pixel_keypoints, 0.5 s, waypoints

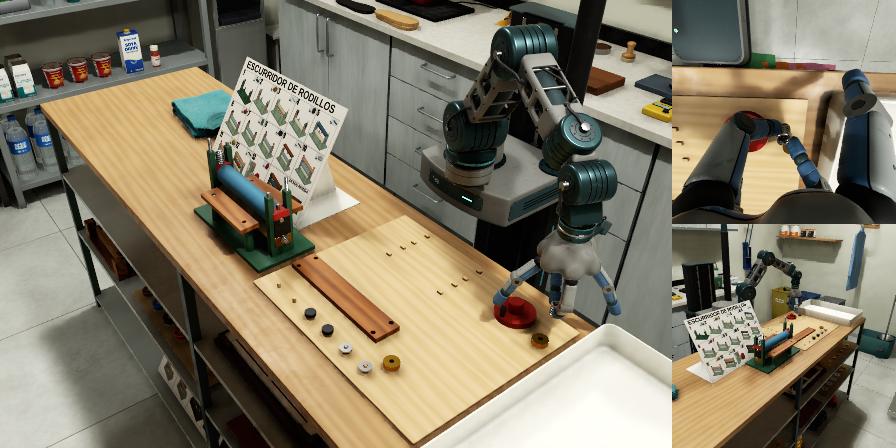R 407 149 1209, 0 83 56, -12 56 -82, 14, tips 0 -17 157, 103 0 153, 0 16 156, -105 0 151. Base. Camera 875, 0 -83 -56

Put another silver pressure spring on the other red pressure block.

R656483519646558513648567523t500506497i495500503m500490495r507500504 B500500500
